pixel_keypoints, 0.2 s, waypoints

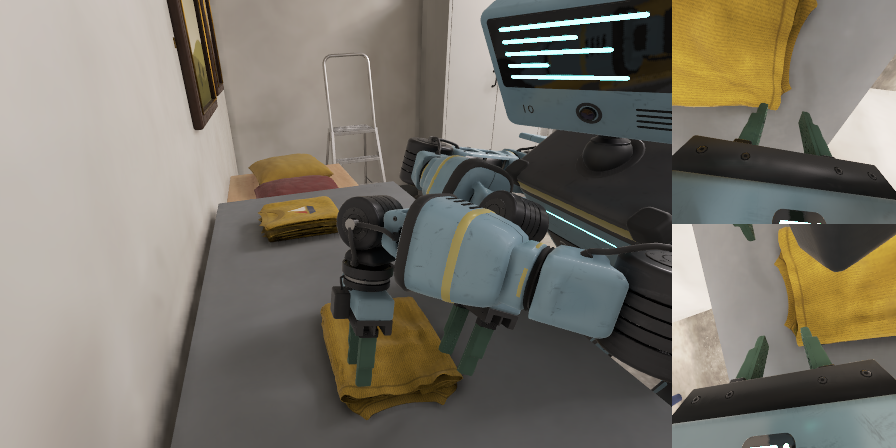R 176 190 548, -32 94 12, -19 -19 96, 46. L 33 201 537, -7 98 17, 16 18 -97, 45. Base. Camera 483, -6 -91 -41

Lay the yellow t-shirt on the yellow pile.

R640562535622689537601656533 L525570543522702546513672533
